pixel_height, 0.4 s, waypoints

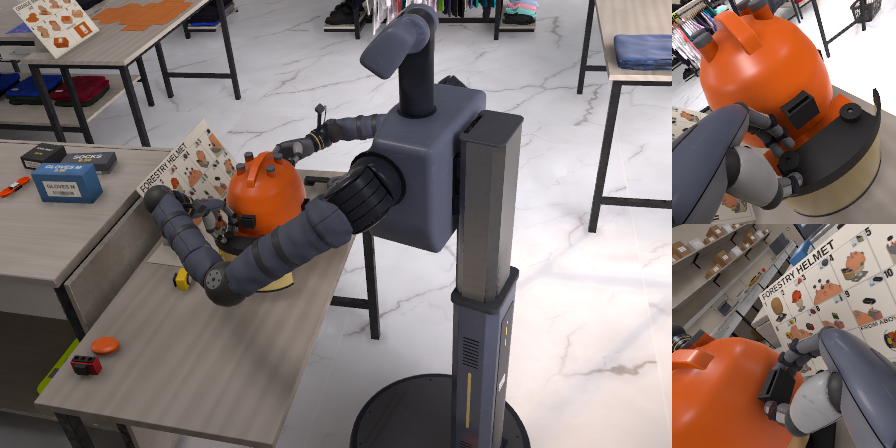R -244 939 1622, -26 18 -95, -97 -1 26, 29, tips 15 24 124, 24 68 125, 7 68 125, -10 43 56, -22 42 51. L -369 966 1347, 26 96 1, -50 15 -86, 26, tips 16 -28 124, 24 -70 126, 6 -67 124, -10 -40 57, -22 -41 52. Base. Camera 1163, -5 58 81, 100 9 0

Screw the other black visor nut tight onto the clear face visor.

R280166224500500500485t504543480i497474490m498479491r500500500l500500500 L226233196499474501504t499503501i500501499m500498501r500501504l501501503 B500500500
